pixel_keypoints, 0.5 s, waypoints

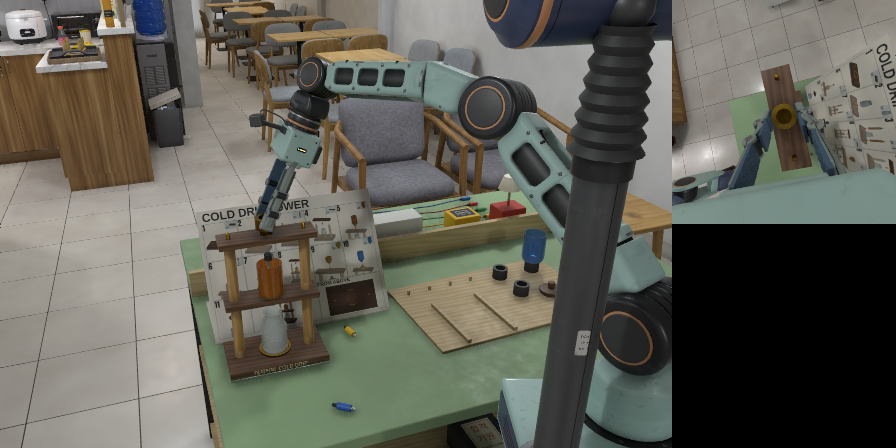R -136 -17 1174, -39 89 26, -32 -39 86, 39. Base. Camera 805, -2 -91 -41

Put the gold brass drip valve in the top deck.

R452410505433502508427487501 B500500500
